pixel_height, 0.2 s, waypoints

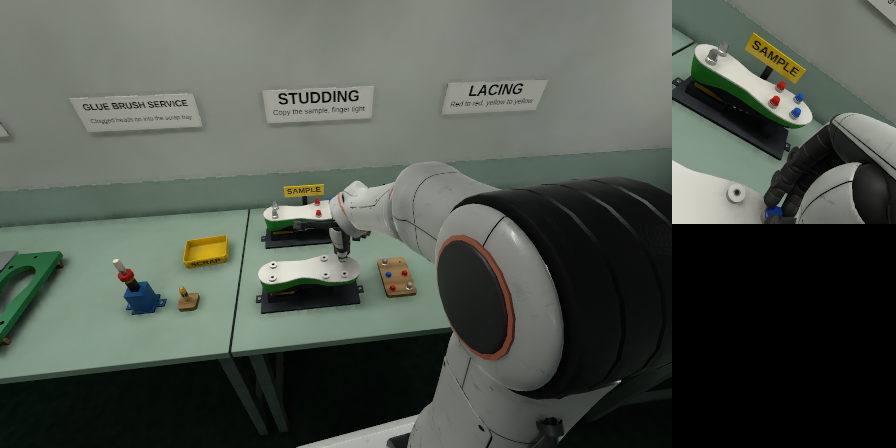R 17 616 576, 0 100 0, 0 0 100, 5, tips 22 52 176, 34 78 177, 9 78 178, -14 61 79, -31 59 72. Base. Camera 761, 0 67 75, 100 0 0

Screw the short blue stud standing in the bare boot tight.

R341251146500518500495t501508498i499496499m500494497r500500500l501499500 B500500500
